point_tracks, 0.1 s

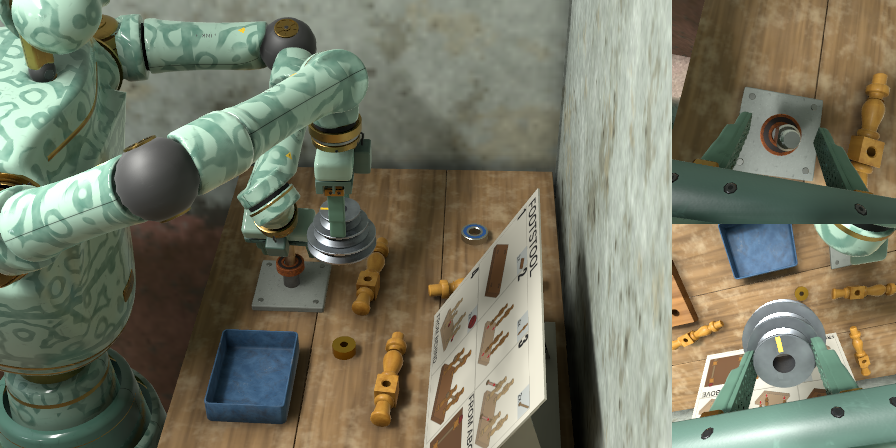R 5 -14 1528, 5 79 61, 9 -61 78, 56. L -77 40 1838, 10 39 92, 99 6 -14, 66. Base. Camera 1992, -5 -79 -61
0: (334.8, 139.2, 1.454)
1: (336.6, 229.6, 1.498)
2: (341.1, 196.0, 1.558)
10: (276.8, 218.9, 1.728)
11: (313.8, 249.0, 1.832)
12: (262.3, 245.6, 1.844)
base: (0.000, 0.000, 0.000)

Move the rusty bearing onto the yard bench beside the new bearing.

0: (334.5, 137.8, 1.453)
1: (336.8, 225.3, 1.502)
2: (340.6, 197.6, 1.551)
10: (277.7, 226.5, 1.737)
11: (314.6, 256.1, 1.841)
12: (263.3, 252.7, 1.853)
